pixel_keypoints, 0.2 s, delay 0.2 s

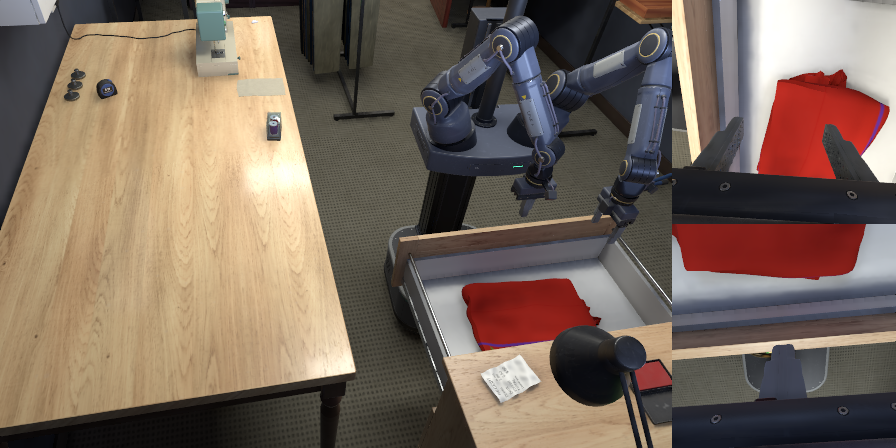R 562 -36 1549, -4 70 71, -98 10 -16, 0. L 781 15 1509, -3 70 71, 18 71 -68, 76. Base. Camera 1980, 4 -70 -71

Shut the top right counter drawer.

R694430531684473530678474530 L782461500 B500500500
